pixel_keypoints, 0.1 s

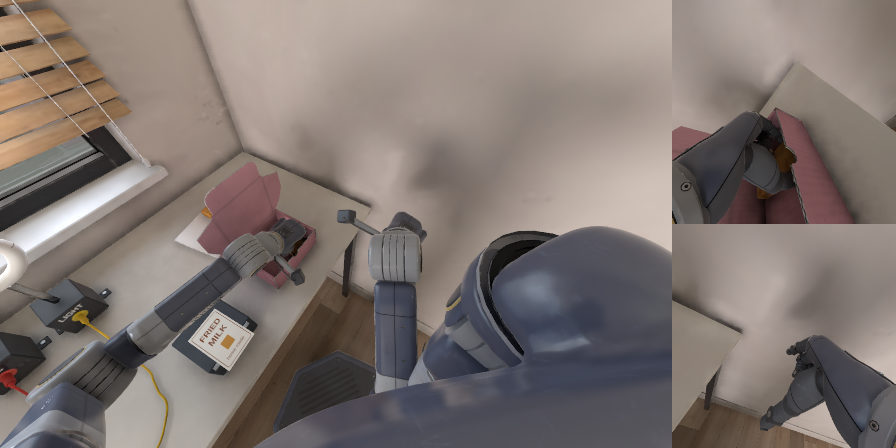R 130 39 557, -4 40 92, 59 -73 34, 72, tips 15 -12 123, 16 105 124, 6 44 75, -10 40 66, -22 39 60. L -124 60 675, -13 36 93, -56 74 -37, 31, tips 14 -14 125, 15 -76 125, 6 -44 66, -10 -42 59, -22 -41 53. Base. Camera 606, 0 -60 -80

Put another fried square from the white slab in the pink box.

R567491499543542502560503497t500500500i500500500m500499500r500500501l500500500 L456510504451542501464518506t500502500i500498500m500500500r501501501l500500500 B500500500
